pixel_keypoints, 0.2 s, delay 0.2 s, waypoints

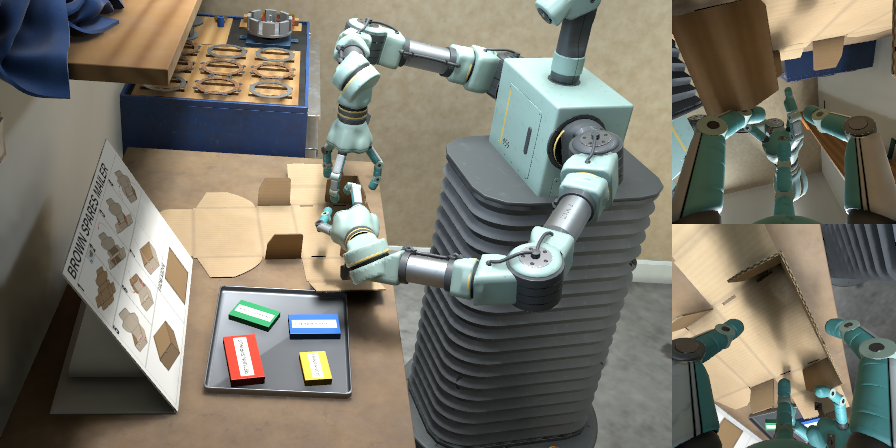R 19 -85 1747, -9 85 52, 63 45 -63, 101, tips 0 -58 147, 51 30 147, -51 30 147. L 18 -35 1651, -17 -42 89, -94 34 -2, 50, tips 0 34 147, 28 -17 147, -28 -16 147. Base. Camera 1787, 8 -85 -52

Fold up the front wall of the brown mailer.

R515392514491447515528486513t500500500i499500500m500500500 L519515502489487501525467502t500500500i512501501m500500500 B501500500
